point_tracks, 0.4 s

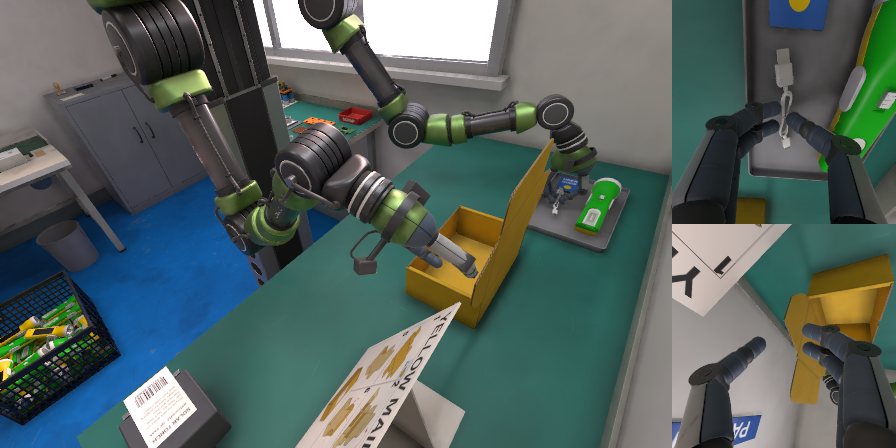R 162 52 451, 73 50 47, -39 -26 88, 40, tips 0 -29 145, 12 28 146, -12 28 146. L 597 -70 868, 13 77 63, 75 34 -57, 5, tips 0 11 144, 12 -11 145, -12 -12 145. Base. Camera 602, -12 -77 -63
0: (396.2, 215.9, 0.395)
1: (467.3, 268.6, 0.424)
2: (436.9, 252.8, 0.477)
3: (0.000, -0.029, 0.145)
4: (0.012, 0.028, 0.146)
5: (-0.012, 0.028, 0.146)
10: (572.8, 156.7, 0.792)
11: (563.1, 198.1, 0.861)
12: (552.3, 195.3, 0.875)
13: (0.000, 0.011, 0.144)
14: (0.012, -0.011, 0.145)
15: (-0.012, -0.012, 0.145)
base: (0.000, 0.000, 0.000)

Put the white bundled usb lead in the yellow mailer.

0: (396.1, 215.9, 0.395)
1: (467.1, 268.6, 0.424)
2: (436.7, 252.8, 0.477)
3: (0.000, -0.028, 0.145)
5: (-0.012, 0.029, 0.146)
10: (542.4, 146.4, 0.749)
11: (533.8, 189.7, 0.822)
12: (526.1, 186.6, 0.835)
13: (0.000, 0.006, 0.142)
14: (0.012, -0.007, 0.144)
15: (-0.012, -0.008, 0.144)
